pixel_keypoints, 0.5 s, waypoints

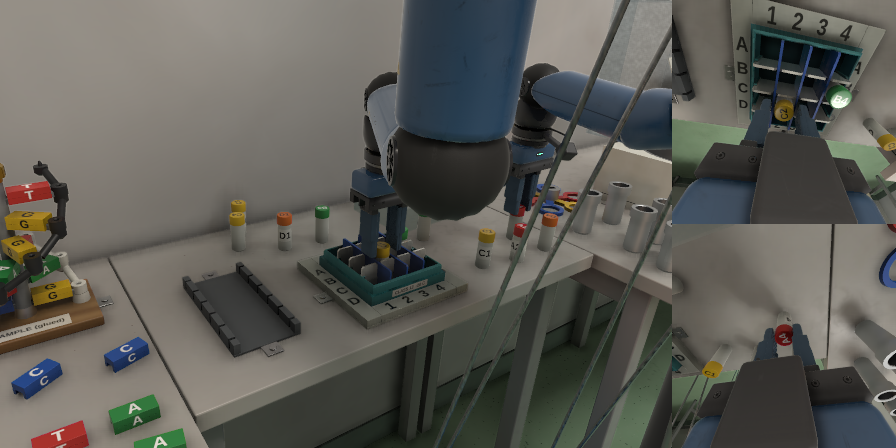R 346 -36 1009, -3 91 42, 83 -21 51, 25. L 71 31 826, -3 91 42, 84 -21 50, 38. Base. Camera 452, 3 -91 -42

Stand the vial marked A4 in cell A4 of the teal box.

R693356486678451493685449481 L547408496566508508518528485 B500500500
